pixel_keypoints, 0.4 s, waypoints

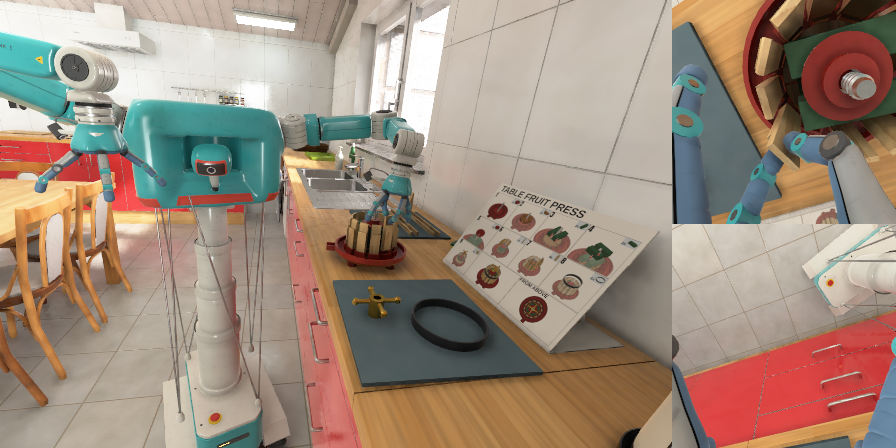R -444 -63 609, -7 95 32, 80 -13 58, 126, tips 0 -95 108, 95 0 109, 0 95 109, -93 0 110. L 152 -14 896, -20 95 26, -50 -32 80, 2, tips 0 9 122, 76 0 122, 0 -7 123, -76 0 122. Base. Camera 416, 8 -94 -32

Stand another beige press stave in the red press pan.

R262354500t500500500i500500500m500500500r498500498 L562433504550494497553495504t500485490i500500500m500523484r500500500 B500500500
